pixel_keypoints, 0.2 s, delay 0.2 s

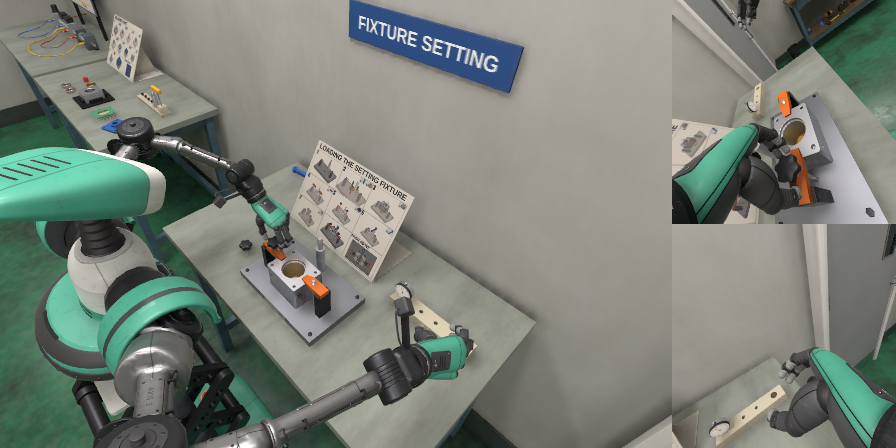R 201 211 763, 10 -5 99, 99 8 -10, 44, tips 15 17 124, 24 76 125, 7 77 125, -10 40 66, -21 39 59. L -181 49 1130, 0 72 69, -83 -39 41, 49, tips 15 -15 124, 24 -79 126, 7 -79 126, -10 -40 66, -22 -39 59. Base. Camera 963, 0 -73 -68

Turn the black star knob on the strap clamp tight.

R612693500583656500619661500t500500500i500500500m500500500r500500500l500500500 L433479500428526485447523515t500500500i500499500m500500500r500500500l500500500 B500500500
